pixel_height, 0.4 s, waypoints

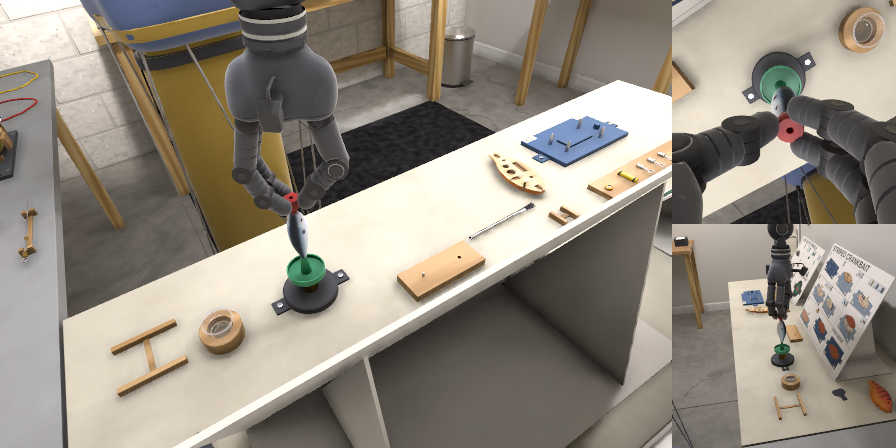R -80 295 391, -7 100 0, -99 -7 7, 6, tips 0 -15 175, 15 12 176, -15 16 178. Base. Camera 484, -6 66 75, 100 10 0

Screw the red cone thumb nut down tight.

R291194190500593500494t500522489i500486494m500479491 B500500500
